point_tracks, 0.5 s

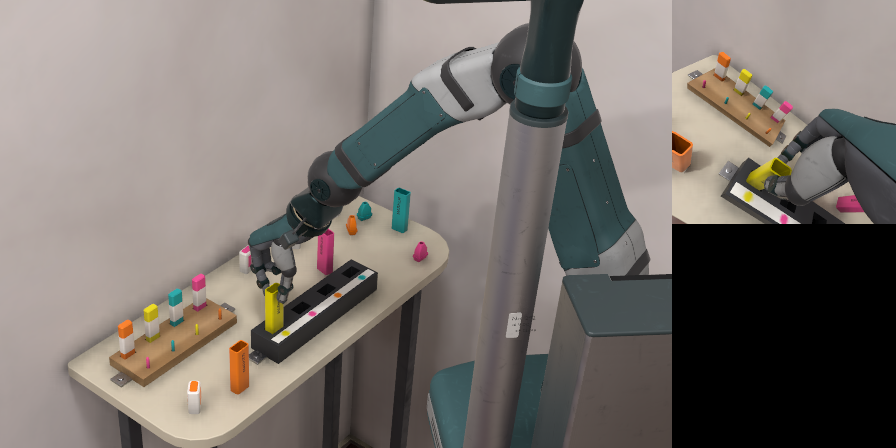R -91 99 1601, 2 90 43, -74 -28 62, 5, tips 15 32 124, 16 61 125, 6 44 69. Base. Camera 1083, 3 -83 -56
0: (270.3, 216.6, 1.550)
1: (279.6, 292.8, 1.593)
2: (267.7, 287.4, 1.609)
3: (0.015, 0.032, 0.124)
4: (0.016, 0.061, 0.125)
5: (0.006, 0.044, 0.069)
base: (0.000, 0.000, 0.000)

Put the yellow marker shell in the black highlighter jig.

0: (270.2, 229.6, 1.561)
1: (278.2, 304.4, 1.606)
2: (268.8, 300.0, 1.618)
3: (0.016, 0.036, 0.123)
4: (0.016, 0.057, 0.125)
